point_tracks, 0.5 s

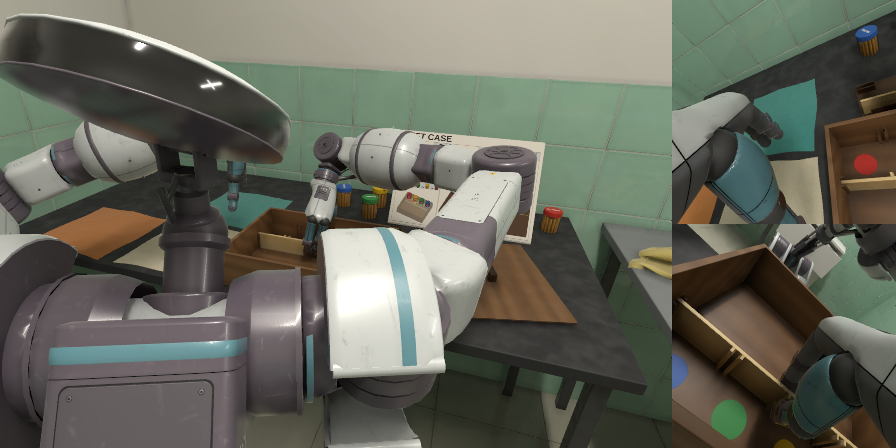R -50 59 1065, -17 88 43, -22 39 -89, 4, tips 22 44 153, 27 69 155, 6 68 154. L -254 -78 1044, -3 90 43, 9 43 -90, 119, tips 22 14 152, 30 -130 154, 6 -130 154. Base. Camera 1334, 3 -90 -43
0: (323.1, 204.0, 1.013)
1: (316.9, 243.8, 1.075)
2: (314.5, 247.9, 1.054)
3: (0.022, 0.044, 0.153)
4: (0.027, 0.069, 0.155)
5: (0.006, 0.068, 0.154)
10: (231.3, 146.2, 0.992)
11: (231.5, 203.2, 0.982)
12: (238.5, 183.1, 1.107)
13: (0.022, 0.014, 0.152)
14: (0.030, -0.130, 0.154)
15: (0.006, -0.130, 0.154)
base: (0.000, 0.000, 0.000)

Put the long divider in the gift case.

0: (323.0, 202.4, 1.012)
1: (316.7, 242.9, 1.072)
2: (314.7, 246.2, 1.054)
3: (0.026, 0.080, 0.137)
4: (0.029, 0.045, 0.144)
5: (0.007, 0.056, 0.148)
10: (231.5, 146.3, 0.994)
11: (231.7, 203.2, 0.983)
12: (238.7, 183.2, 1.108)
